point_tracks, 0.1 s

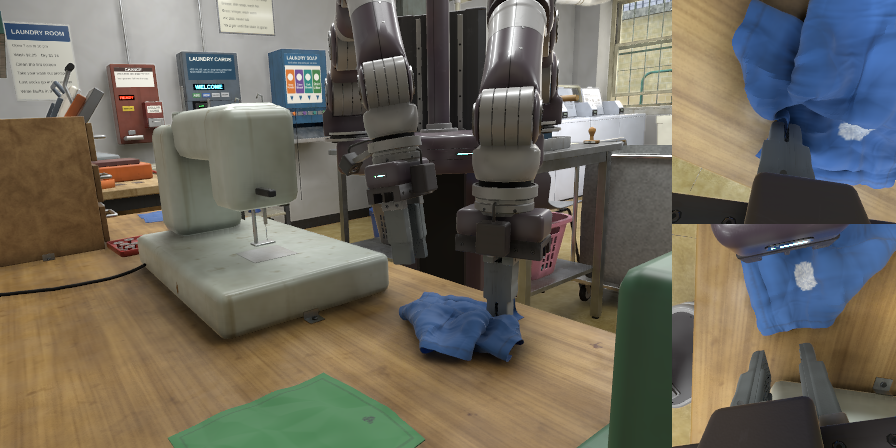R 100 38 643, 16 98 9, -59 17 -79, 28. L 195 103 568, 4 98 21, -81 -9 57, 2. Camera 1029, -6 -98 -21
0: (396.2, 162.5, 0.632)
1: (417.0, 247.4, 0.662)
2: (400.6, 255.0, 0.624)
10: (502.6, 210.2, 0.543)
11: (489.6, 307.5, 0.574)
12: (508.3, 311.1, 0.561)

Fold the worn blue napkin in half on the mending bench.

0: (392.8, 161.5, 0.628)
1: (415.9, 245.4, 0.661)
2: (399.5, 254.3, 0.624)
10: (501.1, 211.0, 0.545)
11: (489.0, 308.3, 0.575)
12: (508.5, 311.8, 0.562)
